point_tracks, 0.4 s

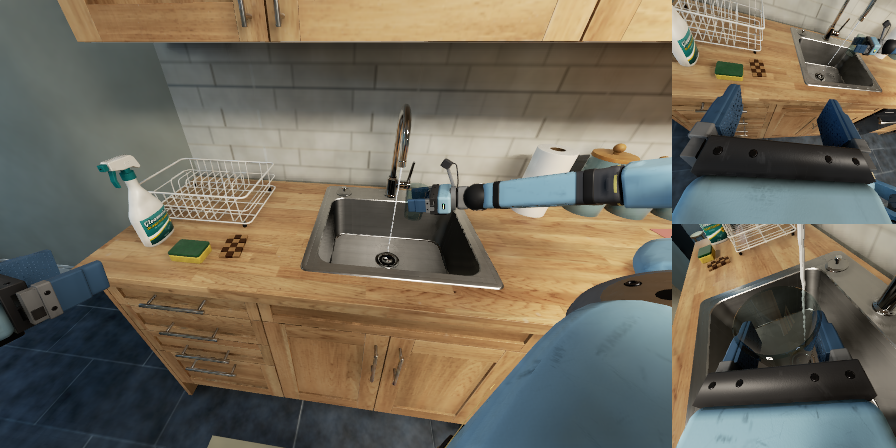R 240 -75 772, -89 -1 45, 38 -54 75, 65. L -353 62 328, 31 -32 89, 95 10 -30, 94. Camera 507, 0 -81 -58
0: (456.4, 197.0, 0.718)
1: (411.0, 205.2, 0.740)
2: (415.1, 192.5, 0.804)
10: (-108.1, 337.3, 0.221)
11: (94.6, 277.9, 0.311)
12: (39.3, 264.1, 0.345)

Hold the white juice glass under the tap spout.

0: (442.4, 190.8, 0.746)
1: (399.3, 198.3, 0.771)
2: (403.7, 187.5, 0.829)
10: (-108.8, 337.6, 0.221)
11: (94.3, 278.0, 0.311)
12: (39.0, 264.3, 0.345)
